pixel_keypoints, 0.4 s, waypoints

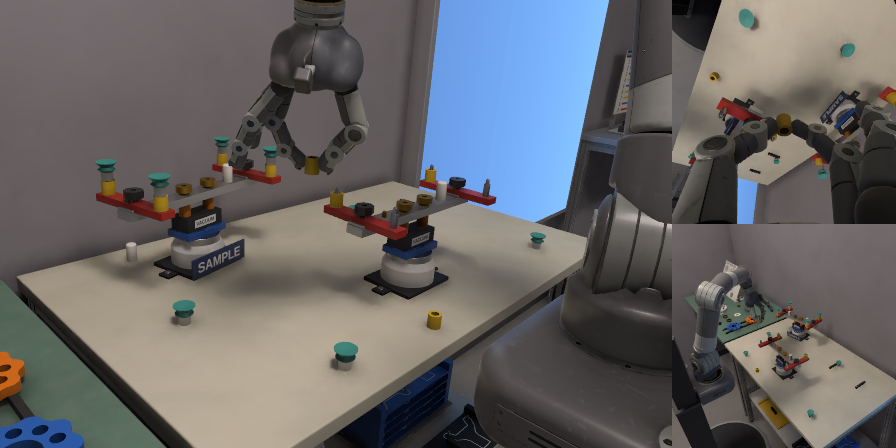R -31 -92 752, -6 82 57, -98 -16 12, 14, tips 0 -20 175, 30 96 176, 0 18 177, -30 95 176. Base. Camera 428, 6 -94 -34

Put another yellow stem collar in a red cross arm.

R549270523547399521533395520t500510496i500500500m500485494r500500500 B500500500
